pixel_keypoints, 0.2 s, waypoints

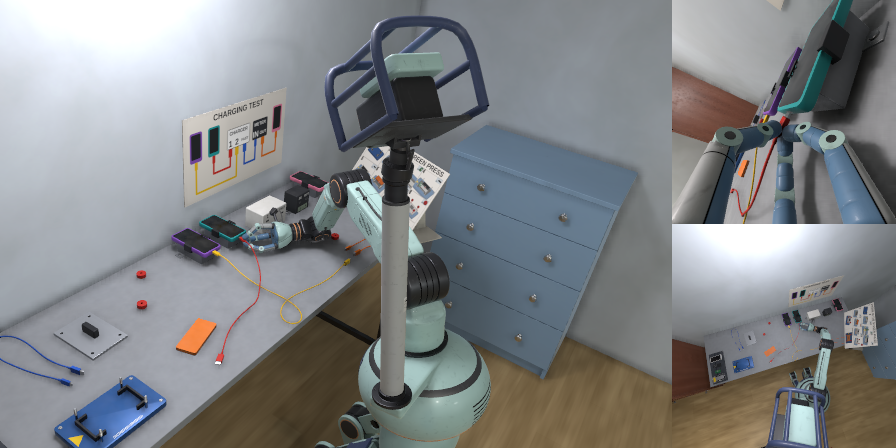R -291 54 1854, -93 16 -33, -4 84 54, 1, tips 0 -12 145, 4 5 143, -6 5 145. Base. Camera 1072, 11 -85 -51

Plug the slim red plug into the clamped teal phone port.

R444513501409515498409530503t500522486i478485480m526483477 B500500500
